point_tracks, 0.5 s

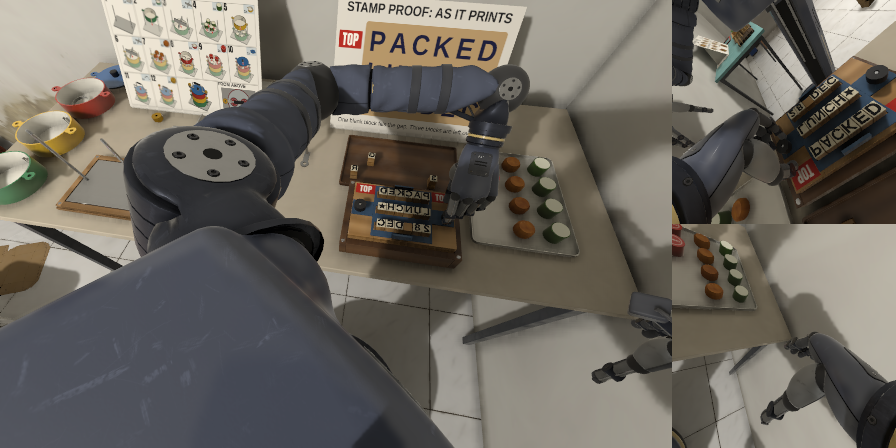R 420 184 399, 0 50 87, 83 -48 28, 96, tips 15 -12 123, 21 106 124, 4 106 125, -13 107 122, -28 104 102. L 228 -33 560, 0 50 86, 24 -84 49, 22, tips 16 -22 124, 15 -76 126, 6 -43 74, -10 -40 65, -21 -39 59. Base. Head 56 60. Camera 548, 0 -50 -87
0: (725.0, 338.2, 0.295)
1: (601.2, 374.8, 0.383)
2: (643.8, 326.0, 0.415)
3: (0.015, -0.012, 0.123)
4: (0.021, 0.106, 0.124)
5: (0.004, 0.106, 0.125)
6: (-0.013, 0.107, 0.122)
7: (-0.028, 0.104, 0.102)
10: (471.6, 167.3, 0.457)
11: (446.9, 198.8, 0.571)
12: (445.9, 215.6, 0.550)
13: (0.016, -0.022, 0.124)
14: (0.015, -0.076, 0.126)
15: (0.006, -0.043, 0.074)
16: (-0.010, -0.040, 0.065)
17: (-0.021, -0.039, 0.059)
base: (0.000, 0.000, 0.000)
head: (0.977, 1.047)

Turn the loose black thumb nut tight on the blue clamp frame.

0: (724.3, 337.5, 0.295)
1: (600.8, 374.4, 0.383)
2: (643.4, 325.5, 0.415)
10: (467.0, 160.6, 0.464)
11: (443.5, 194.2, 0.577)
12: (442.6, 208.0, 0.559)
13: (0.016, -0.023, 0.124)
14: (0.016, -0.064, 0.124)
base: (0.000, 0.000, 0.001)
head: (0.976, 1.047)
